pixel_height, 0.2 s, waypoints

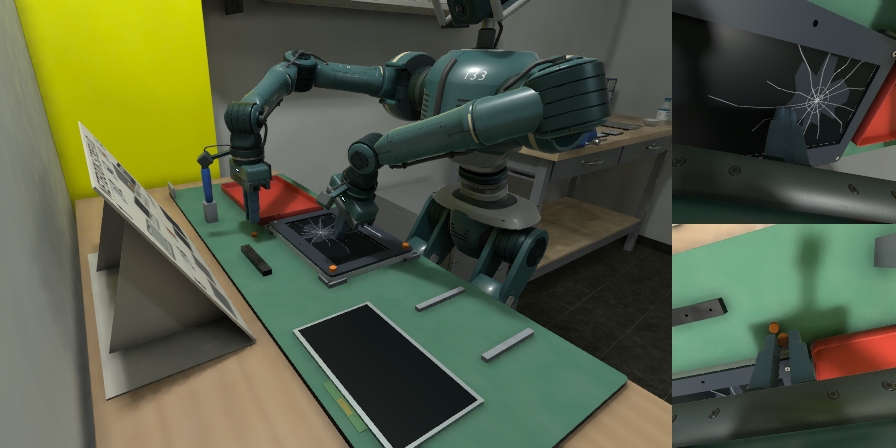R -177 336 783, 1 100 0, -54 0 84, 12. L 13 354 741, -24 90 35, -49 -43 76, 0. Base. Camera 392, 1 41 91, 100 -2 0

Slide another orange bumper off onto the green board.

R231227036500501501489 L338234031500500500500 B500500500
